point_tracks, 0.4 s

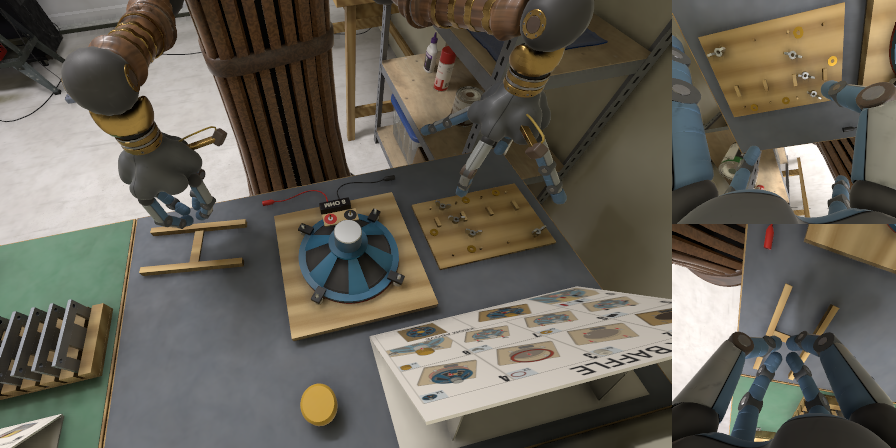R -291 -26 656, 4 56 83, -30 80 -52, 17, tips 0 -18 179, 18 0 179, 0 18 178, -18 0 179. L 304 -119 669, 4 56 83, -68 62 -39, 132, tips 0 80 179, 146 0 158, 0 -71 179, -144 0 159. Base. Camera 621, -4 -56 -83
0: (161.8, 168.4, 0.557)
1: (195.3, 203.0, 0.666)
2: (185.7, 217.1, 0.647)
3: (0.000, -0.018, 0.179)
4: (0.018, 0.000, 0.179)
5: (0.000, 0.018, 0.178)
6: (-0.018, 0.000, 0.179)
10: (505.9, 116.8, 0.570)
11: (463.1, 186.5, 0.640)
12: (500.5, 145.9, 0.699)
13: (0.000, 0.080, 0.179)
14: (0.146, 0.000, 0.158)
15: (0.000, -0.071, 0.179)
16: (-0.144, 0.000, 0.159)
base: (0.000, 0.000, 0.000)

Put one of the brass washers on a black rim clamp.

0: (161.9, 168.5, 0.557)
1: (195.4, 203.0, 0.666)
2: (185.7, 217.1, 0.647)
5: (0.000, 0.018, 0.179)
10: (527.5, 116.1, 0.582)
11: (486.1, 179.7, 0.659)
12: (516.4, 148.7, 0.704)
13: (0.000, 0.067, 0.179)
15: (0.000, -0.052, 0.179)
16: (-0.146, 0.000, 0.158)
